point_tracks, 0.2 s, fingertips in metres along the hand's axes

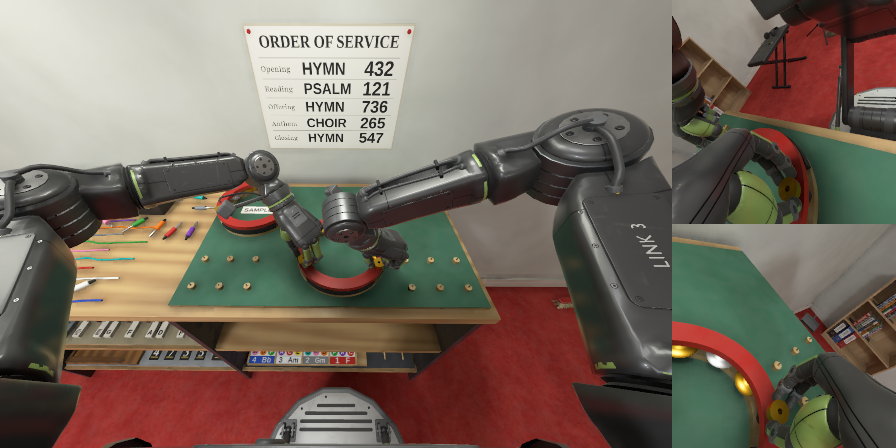R 102 91 531, -1 70 72, 94 -24 25, 18, tips 16 30 124, 24 64 125, 6 62 124, -10 43 56, -22 42 51. L -80 80 539, 0 70 72, -79 -44 43, 18, tips 16 -30 124, 24 -63 125, 6 -63 125, -10 -43 56, -22 -42 51. Base. Head 0 46. Camera 517, 0 -70 -72
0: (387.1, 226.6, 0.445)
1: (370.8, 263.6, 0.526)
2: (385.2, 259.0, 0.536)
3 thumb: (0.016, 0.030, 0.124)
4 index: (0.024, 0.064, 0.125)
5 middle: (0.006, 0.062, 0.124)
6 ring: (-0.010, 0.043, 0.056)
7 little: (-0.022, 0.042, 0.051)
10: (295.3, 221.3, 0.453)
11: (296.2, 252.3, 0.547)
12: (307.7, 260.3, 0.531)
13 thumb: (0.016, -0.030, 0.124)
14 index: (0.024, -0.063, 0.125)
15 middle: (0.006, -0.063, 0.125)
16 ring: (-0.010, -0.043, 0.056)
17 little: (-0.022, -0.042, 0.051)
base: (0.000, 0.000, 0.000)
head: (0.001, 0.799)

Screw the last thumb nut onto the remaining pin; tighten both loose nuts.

0: (387.9, 225.8, 0.445)
1: (372.1, 263.8, 0.525)
2: (384.4, 257.8, 0.537)
5 middle: (0.006, 0.063, 0.124)
6 ring: (-0.010, 0.043, 0.055)
7 little: (-0.021, 0.041, 0.052)
10: (296.7, 220.5, 0.453)
11: (297.7, 254.1, 0.542)
12: (306.2, 258.5, 0.534)
13 thumb: (0.015, -0.030, 0.124)
16 ring: (-0.011, -0.042, 0.056)
17 little: (-0.021, -0.041, 0.052)
